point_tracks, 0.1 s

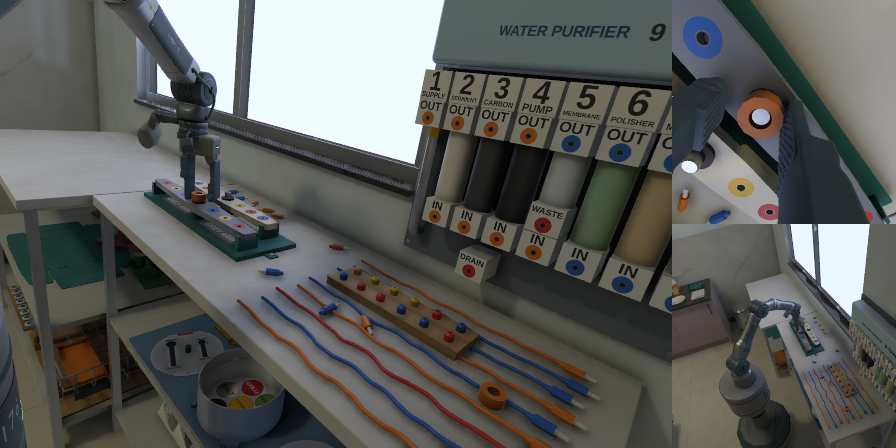R -353 -74 935, -15 93 33, -98 -18 8, 45. Base. Camera 1197, 15 -93 -33
0: (192.0, 143.9, 0.895)
1: (203.6, 195.3, 0.932)
2: (178.4, 190.6, 0.938)
base: (0.000, 0.000, 0.000)

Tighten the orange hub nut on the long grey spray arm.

0: (191.3, 144.3, 0.887)
1: (204.2, 194.5, 0.937)
2: (175.5, 193.0, 0.915)
